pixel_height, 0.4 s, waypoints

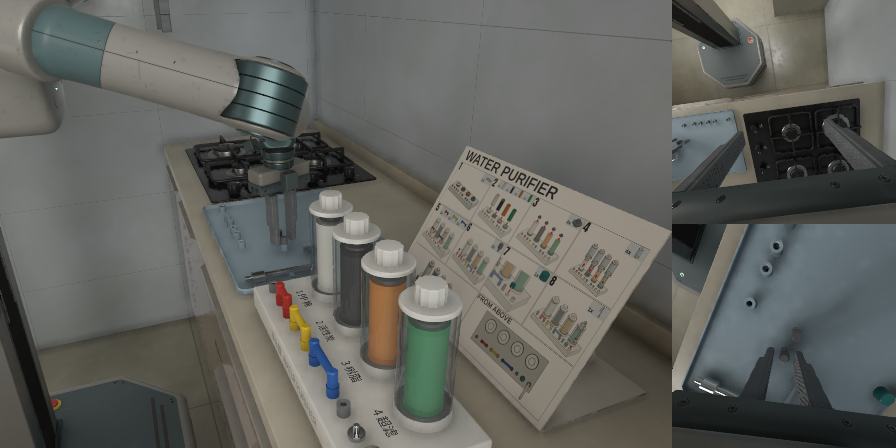R -122 495 1052, 0 100 0, 74 0 67, 32. L -472 81 1530, 0 100 0, -38 0 93, 128. Base. Camera 532, 0 40 91, 100 1 0

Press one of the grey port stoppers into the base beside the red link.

R282236037500500500468 L163025452500500500500 B500500500
